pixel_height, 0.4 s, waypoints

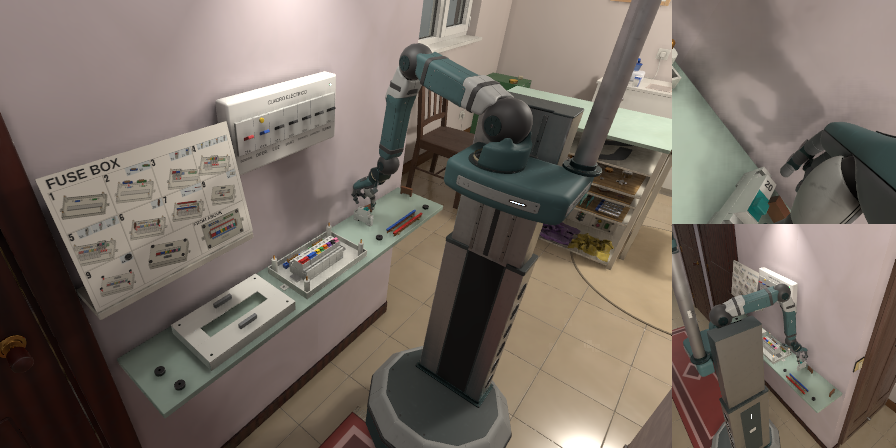R 132 852 1414, 16 98 12, -78 5 63, 37, tips 15 11 124, 15 83 125, 6 43 75. Base. Camera 936, 1 56 83, 100 -3 0

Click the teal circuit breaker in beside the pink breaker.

R363207064500500500501t500500500i500500500m500500500 B500500500
